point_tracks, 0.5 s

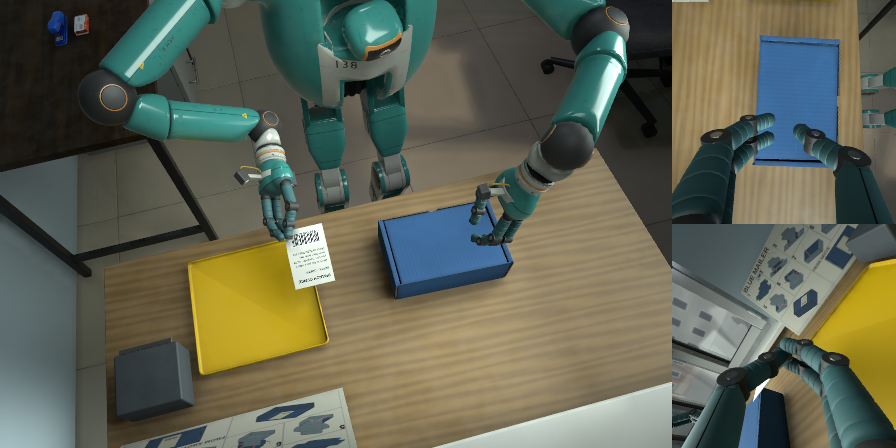R -95 16 966, 23 92 -32, -56 39 73, 0, tips 0 -4 145, 12 4 147, -12 6 146. L 265 6 934, -33 52 79, -18 -86 48, 20, tips 0 19 145, 12 -18 147, -12 -18 147. Base. Camera 1774, -6 -48 -88
0: (273.5, 175.6, 1.005)
1: (287.8, 229.4, 0.959)
2: (282.7, 233.4, 0.974)
3: (0.000, -0.004, 0.145)
4: (0.012, 0.004, 0.147)
5: (-0.012, 0.006, 0.146)
10: (518.3, 189.4, 0.839)
11: (475.0, 217.3, 0.943)
12: (481.9, 235.8, 0.924)
13: (0.000, 0.019, 0.145)
14: (0.012, -0.018, 0.147)
15: (-0.012, -0.018, 0.147)
base: (0.000, 0.000, 0.000)

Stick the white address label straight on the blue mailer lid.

0: (332.8, 165.4, 1.005)
1: (349.2, 220.1, 0.964)
2: (343.1, 223.8, 0.979)
3: (0.000, 0.000, 0.144)
4: (0.012, 0.000, 0.145)
5: (-0.012, 0.004, 0.145)
10: (518.3, 189.3, 0.839)
11: (475.0, 217.1, 0.944)
12: (481.9, 235.7, 0.924)
15: (-0.012, -0.019, 0.146)
